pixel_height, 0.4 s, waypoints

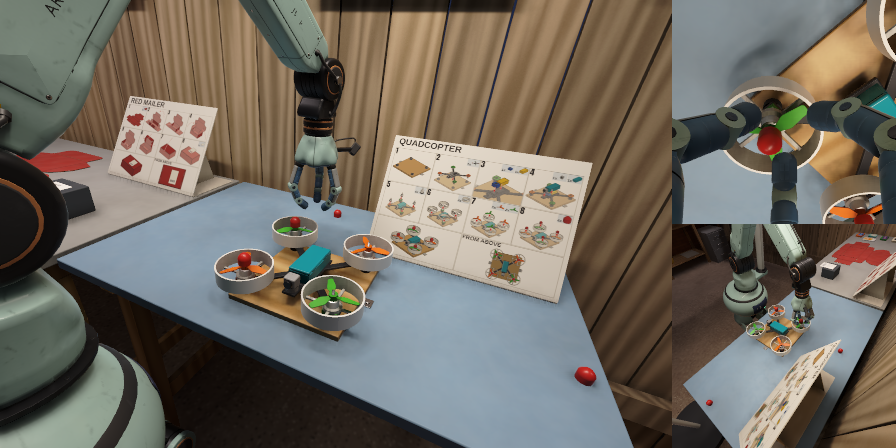R -29 270 651, 1 100 0, -9 0 -100, 35, tips 0 -25 146, 22 12 146, -22 13 146. Base. Camera 406, 3 45 90, 100 -7 0

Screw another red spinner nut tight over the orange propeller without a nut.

R314200136t500500500i500499500m500500500 B518472500
